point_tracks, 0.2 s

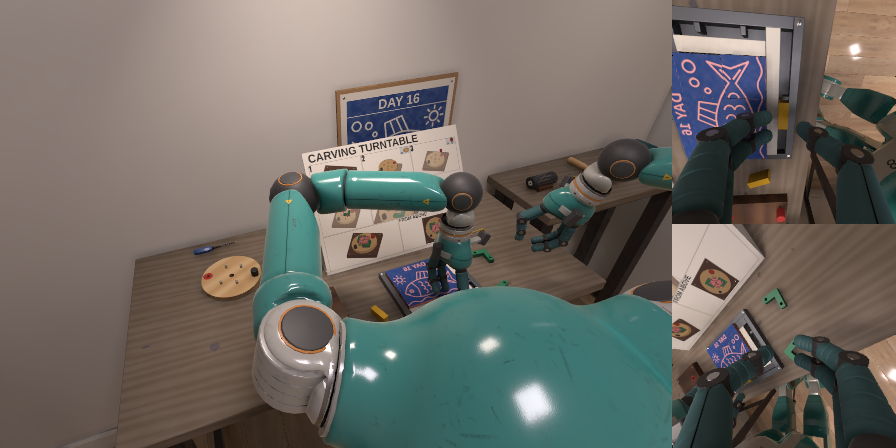R 417 32 807, -29 59 75, 91 40 3, 22, tips 0 -20 145, 12 19 147, -12 19 147. L 231 142 781, 6 84 54, 33 49 -80, 26, tips 0 22 145, 12 -21 146, -12 -20 146. Base. Camera 1471, -4 -80 -59
0: (570.9, 202.4, 0.717)
1: (519.8, 233.8, 0.806)
2: (537.2, 241.6, 0.808)
3: (0.000, -0.020, 0.145)
4: (0.012, 0.019, 0.147)
5: (-0.012, 0.019, 0.147)
10: (452.4, 244.6, 0.716)
11: (452.3, 298.3, 0.762)
12: (439.8, 284.4, 0.799)
13: (0.000, 0.022, 0.145)
14: (0.012, -0.021, 0.146)
15: (-0.012, -0.020, 0.146)
base: (0.000, 0.000, 0.000)

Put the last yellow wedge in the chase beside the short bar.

0: (566.0, 202.3, 0.714)
1: (513.1, 233.4, 0.803)
2: (536.0, 243.0, 0.805)
3: (0.000, -0.029, 0.145)
4: (0.012, 0.027, 0.147)
5: (-0.012, 0.027, 0.147)
10: (445.8, 243.2, 0.714)
11: (448.2, 296.6, 0.761)
12: (435.4, 282.6, 0.798)
15: (-0.012, -0.021, 0.146)
